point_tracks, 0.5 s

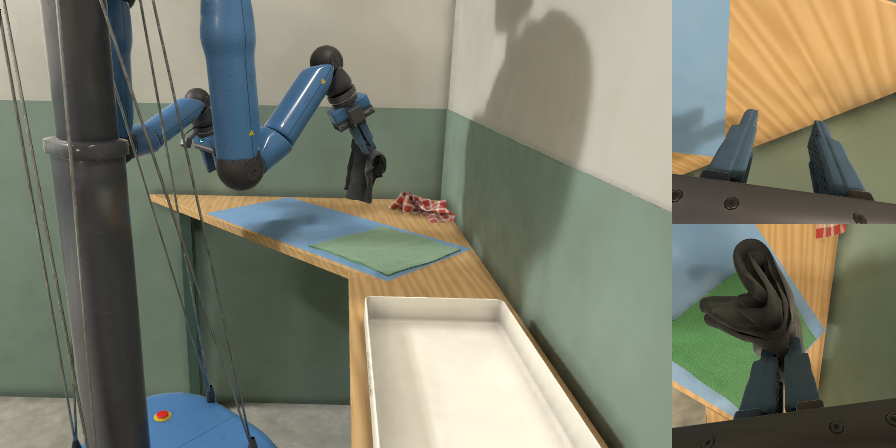R 76 -186 1349, 44 79 44, 84 -53 10, 9. L -370 -168 1730, 13 83 54, -75 -27 61, 47. Base. Camera 1241, 2 -96 -28
0: (345.3, 102.3, 1.296)
1: (361.5, 149.1, 1.347)
2: (371.7, 142.9, 1.350)
10: (205.8, 133.0, 1.666)
11: (209.2, 166.4, 1.751)
12: (222.6, 171.0, 1.710)
base: (0.000, 0.000, 0.000)

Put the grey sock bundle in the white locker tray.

0: (363.2, 110.0, 1.217)
1: (382.2, 160.5, 1.254)
2: (392.8, 155.2, 1.249)
10: (218.2, 131.0, 1.649)
11: (222.8, 165.9, 1.730)
12: (231.0, 171.5, 1.677)
